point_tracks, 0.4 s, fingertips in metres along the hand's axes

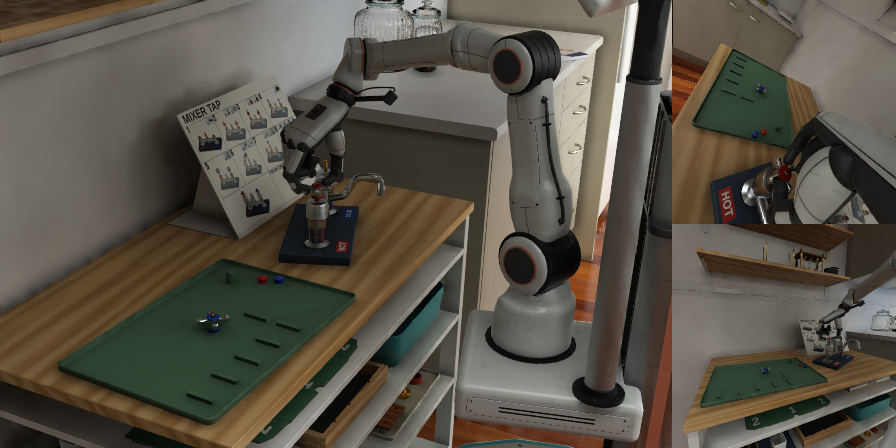R -43 -67 1944, -1 92 40, -80 23 -56, 14, tips 24 41 155, 25 92 156, 9 62 106, -14 57 93, -30 56 85. Base. Camera 857, 1 -92 -40
0: (314.3, 135.6, 1.897)
1: (320.9, 189.1, 1.954)
2: (307.6, 192.6, 1.935)
3 thumb: (0.024, 0.041, 0.155)
4 index: (0.025, 0.092, 0.156)
5 middle: (0.009, 0.062, 0.106)
6 ring: (-0.014, 0.057, 0.093)
7 little: (-0.030, 0.056, 0.085)
base: (0.000, 0.000, 0.000)

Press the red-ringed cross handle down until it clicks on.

0: (314.6, 136.8, 1.898)
1: (320.7, 190.3, 1.955)
2: (308.2, 193.6, 1.937)
3 thumb: (0.024, 0.042, 0.155)
4 index: (0.025, 0.087, 0.156)
5 middle: (0.008, 0.062, 0.105)
6 ring: (-0.014, 0.057, 0.094)
